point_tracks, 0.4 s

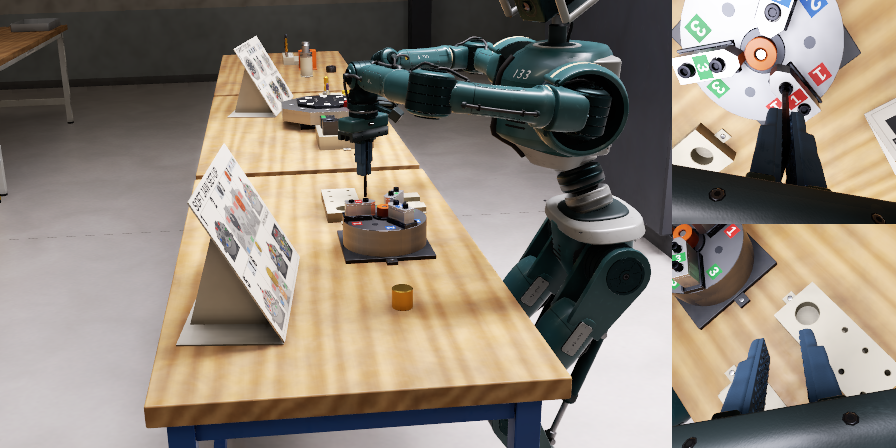R 78 -227 2198, -24 92 -30, -91 -11 41, 26. L 62 -121 1940, 2 95 32, -74 23 -64, 6. Base. Camera 692, -2 -95 -32
0: (376.7, 90.6, 2.234)
1: (374.4, 133.2, 2.189)
2: (357.5, 132.0, 2.208)
10: (362.3, 115.1, 1.901)
11: (358.7, 169.5, 1.932)
12: (367.0, 167.3, 1.948)
base: (0.000, 0.000, 0.000)

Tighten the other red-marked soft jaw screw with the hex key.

0: (376.6, 90.8, 2.234)
1: (374.3, 133.3, 2.189)
2: (357.5, 132.2, 2.208)
10: (361.8, 112.7, 1.898)
11: (360.8, 167.3, 1.927)
12: (364.1, 165.1, 1.945)
